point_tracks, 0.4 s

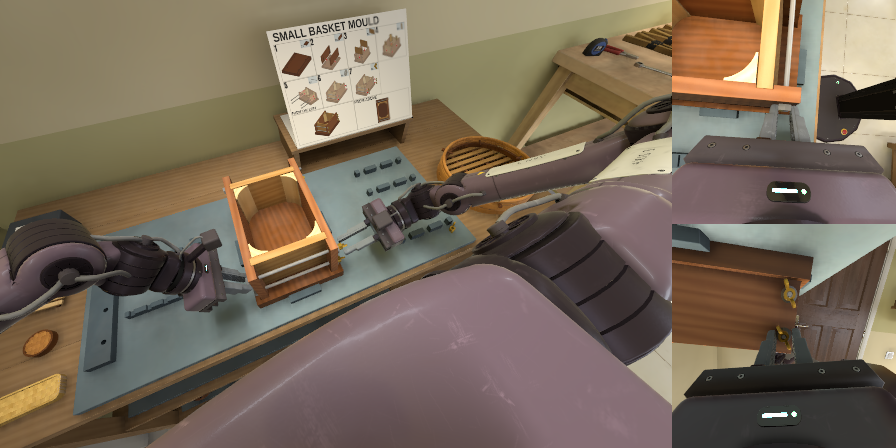R 22 47 584, -88 47 -1, 45 83 -32, 22. L -194 124 530, 46 31 83, 40 76 -51, 16. Base. Head -35 56. Camera 638, 0 -56 -83
0: (390.5, 218.8, 0.585)
1: (340.5, 235.5, 0.591)
2: (349.0, 251.3, 0.577)
10: (188.6, 273.9, 0.431)
11: (244.3, 290.0, 0.521)
12: (240.6, 274.8, 0.540)
base: (0.000, 0.000, 0.000)
head: (-0.608, 0.975)

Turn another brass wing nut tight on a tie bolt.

0: (390.6, 218.1, 0.583)
1: (339.4, 232.8, 0.564)
2: (349.8, 252.4, 0.601)
10: (188.7, 273.9, 0.431)
11: (243.5, 286.4, 0.526)
12: (241.4, 278.1, 0.536)
head: (-0.605, 0.975)
